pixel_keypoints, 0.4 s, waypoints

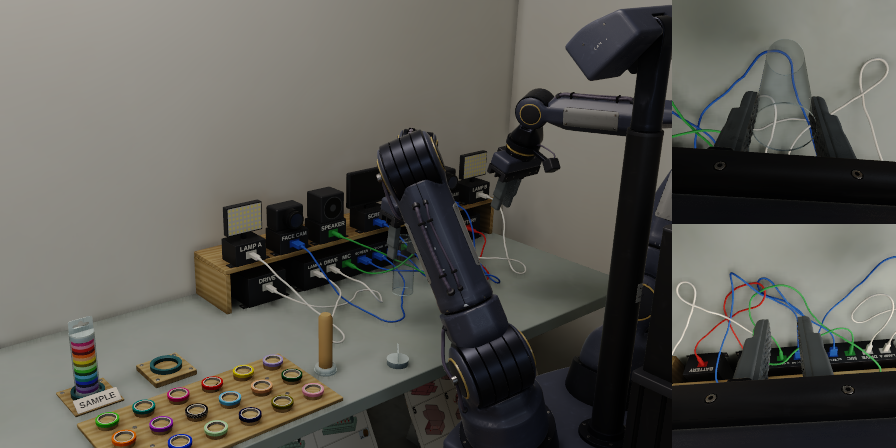R 353 -47 1762, -19 81 55, -79 20 -58, 22. L 136 53 1701, -9 90 43, -79 20 -58, 43. Base. Camera 1593, 0 -94 -34

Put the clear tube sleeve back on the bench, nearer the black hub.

R681394500 L587449555570528555589520552 B500500500
